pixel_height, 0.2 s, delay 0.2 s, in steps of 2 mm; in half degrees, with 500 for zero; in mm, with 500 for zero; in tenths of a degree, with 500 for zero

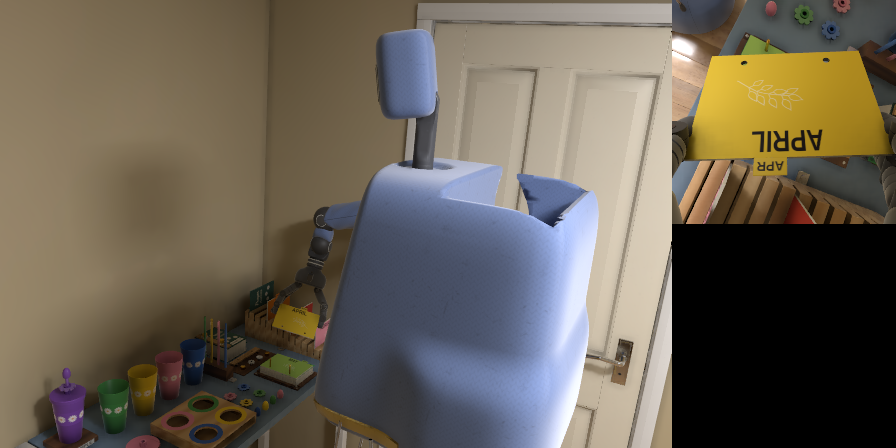R -80 851 1903, -24 90 -36, -97 -19 17, 145, tips 0 -80 176, 15 82 176, -15 94 177. Base. Camera 1034, 2 26 97, 100 -6 0

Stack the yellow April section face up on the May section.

R294335063458533488485t500508502i500489503m500500499
